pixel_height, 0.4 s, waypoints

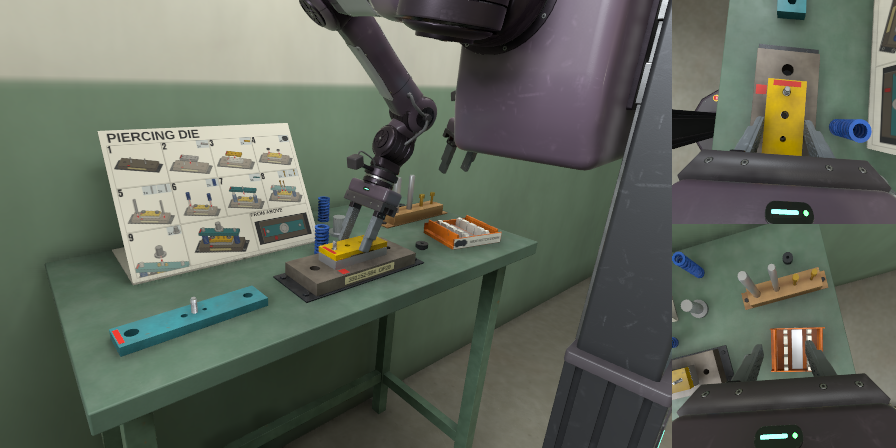R 299 209 1032, -16 94 30, 89 0 46, 60. L 51 325 812, -34 91 -26, -61 0 79, 56. Base. Camera 391, 1 34 94, 100 -4 0

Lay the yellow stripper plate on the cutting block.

R454166182 L354241064500499500513 B500500500
